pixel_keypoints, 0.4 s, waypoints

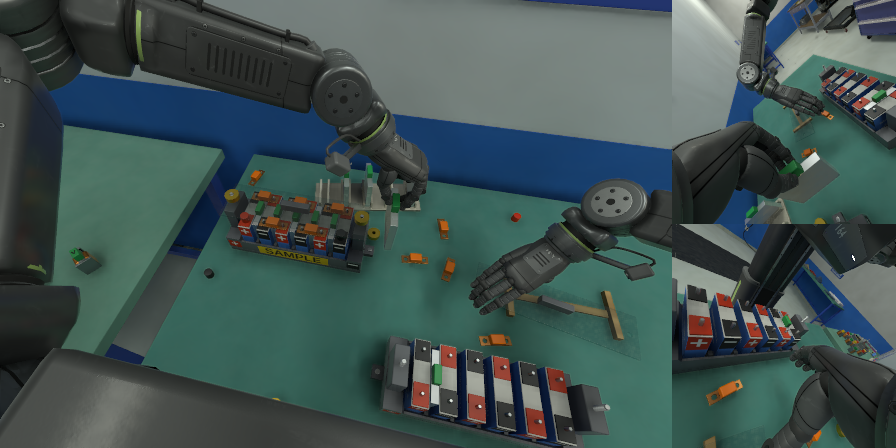R 300 123 527, 0 58 82, -91 34 -24, 81, tips 12 -24 96, 18 102 96, 3 103 98, -10 103 94, -24 97 79. L 96 -37 482, -1 57 82, -99 -9 5, 7, tips 12 -29 105, 20 -48 106, 5 -49 105, -8 -35 47, -18 -35 43. Base. Head 12 55. Camera 1470, 0 -57 -82

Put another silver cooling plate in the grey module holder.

R714503619705559573651554625t500500500i500500500m500500500r500500500l500502498 L670511293621582339636586338t501486496i498508497m500506497r500500500l500501501 B500500500 E501500
